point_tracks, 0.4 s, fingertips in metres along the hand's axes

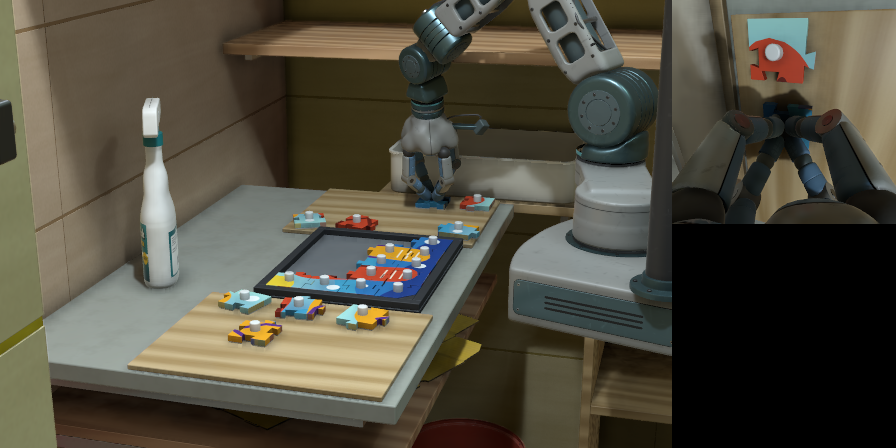R 181 -65 2103, 9 86 51, -87 32 -38, 8, tips 0 -13 157, 14 0 157, 0 14 157, -13 0 157. Base. Camera 614, -2 -95 -30
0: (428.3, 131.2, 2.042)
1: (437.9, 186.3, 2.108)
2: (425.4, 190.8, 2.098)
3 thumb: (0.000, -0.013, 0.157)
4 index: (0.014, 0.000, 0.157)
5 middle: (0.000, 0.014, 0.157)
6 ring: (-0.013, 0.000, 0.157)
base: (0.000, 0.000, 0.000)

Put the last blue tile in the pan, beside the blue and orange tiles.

0: (426.5, 132.6, 2.027)
1: (432.6, 191.8, 2.083)
2: (423.5, 194.4, 2.074)
3 thumb: (0.000, -0.009, 0.156)
4 index: (0.008, 0.000, 0.154)
5 middle: (0.000, 0.010, 0.155)
6 ring: (-0.008, 0.000, 0.155)
